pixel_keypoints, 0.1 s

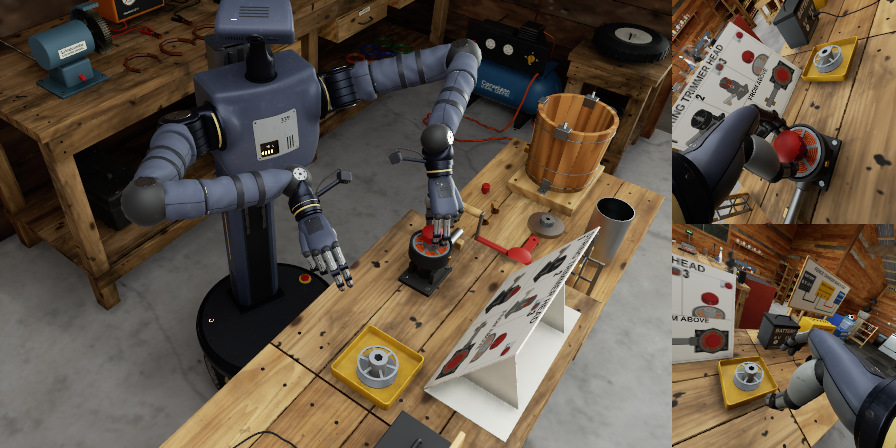R 11 105 1250, 35 87 34, 15 31 -94, 75, tips 15 2 124, 24 91 126, 6 92 126, -10 40 66, -21 39 60. L 233 20 1424, -2 73 68, -20 -67 72, 46, tips 15 -16 124, 24 -77 125, 6 -76 126, -10 -43 56, -22 -42 51. Base. Camera 1971, 3 -74 -67

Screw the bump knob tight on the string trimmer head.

R484499500501560502508588497t500500500i500500500m500500500r500500499l500500500 L603453500596496502597527497t500503500i500498500m500498500r500500500l500500500 B500500500
